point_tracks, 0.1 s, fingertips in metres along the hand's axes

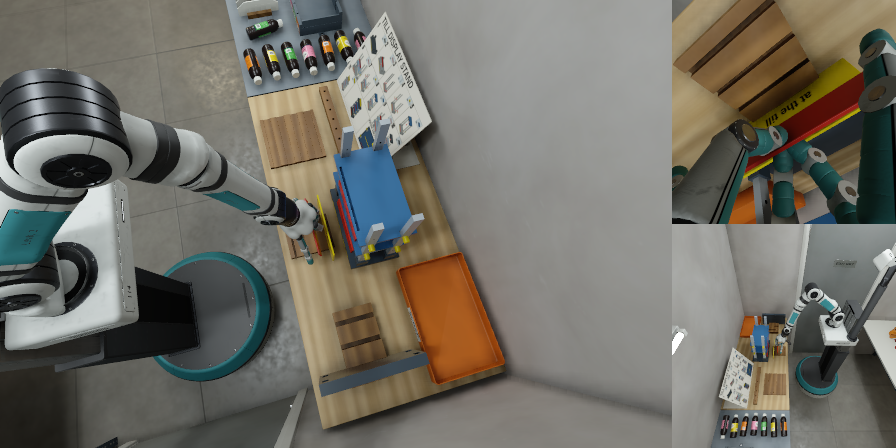R -71 6 958, 31 18 94, 91 -34 -23, 1, tips 0 -8 145, 93 -30 144, 6 7 146, -6 6 146, -99 -32 140. Base. Camera 1026, 3 -31 -95
0: (293.8, 216.9, 0.845)
1: (307.9, 226.1, 0.960)
2: (314.3, 223.7, 0.955)
3 thumb: (0.000, -0.008, 0.145)
4 index: (0.093, -0.030, 0.144)
5 middle: (0.006, 0.007, 0.146)
6 ring: (-0.006, 0.006, 0.146)
7 little: (-0.099, -0.032, 0.140)
base: (0.000, 0.000, 0.000)

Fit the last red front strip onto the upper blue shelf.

0: (295.2, 214.8, 0.825)
1: (307.2, 224.8, 0.941)
2: (317.8, 220.9, 0.933)
3 thumb: (0.000, 0.016, 0.126)
5 middle: (-0.009, -0.012, 0.129)
6 ring: (0.008, -0.012, 0.129)
7 little: (-0.100, -0.032, 0.140)
